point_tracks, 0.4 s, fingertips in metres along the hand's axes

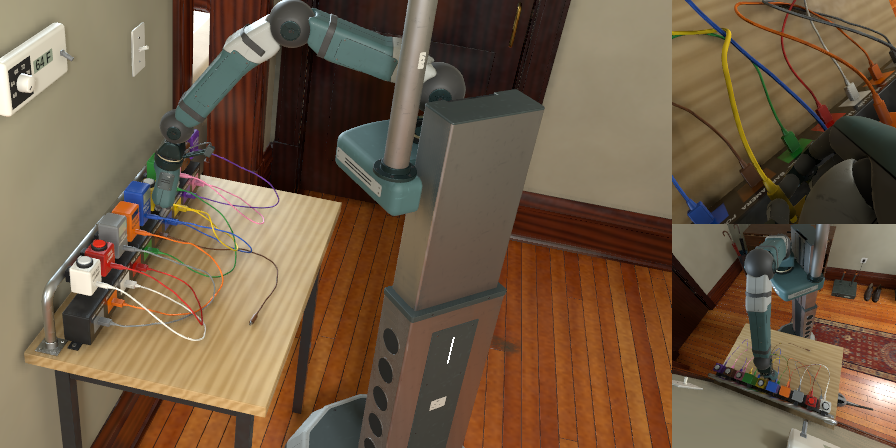R -415 -48 1967, -26 30 92, -18 92 -35, 0, tips 19 36 106, 19 56 109, 7 45 62. Base. Camera 1216, 11 -83 -55
0: (167.2, 186.3, 1.857)
1: (164.7, 199.5, 1.971)
2: (162.6, 207.0, 1.964)
3 thumb: (0.019, 0.036, 0.106)
4 index: (0.019, 0.056, 0.109)
5 middle: (0.007, 0.045, 0.062)
base: (0.000, 0.000, 0.000)

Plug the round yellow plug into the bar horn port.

0: (166.4, 186.2, 1.857)
1: (164.0, 199.2, 1.970)
2: (161.9, 206.7, 1.964)
3 thumb: (0.019, 0.046, 0.101)
4 index: (0.021, 0.045, 0.102)
